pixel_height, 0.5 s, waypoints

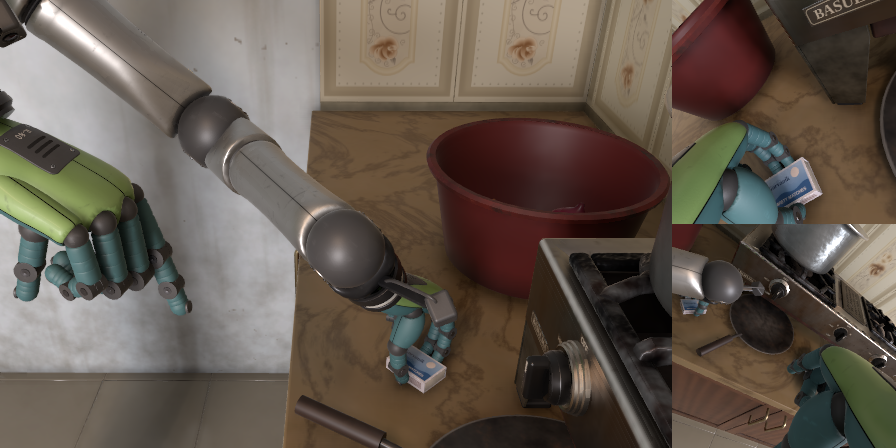R -167 288 397, 0 100 0, 99 0 -14, 72, tips 15 -12 123, 16 105 124, 6 44 81, -10 40 75, -21 38 78. L 97 531 598, 1 100 0, -71 1 -70, 35, tips 15 -20 124, 24 -69 126, 6 -70 125, -10 -40 61, -21 -40 54. Camera 547, 0 50 87, 100 0 0

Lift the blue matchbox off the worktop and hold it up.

R102292257503499500487t500510501i500491501m500499493r501500491l500501482 L417357022500501500485t501491498i499505499m500503499r500499496l500500497
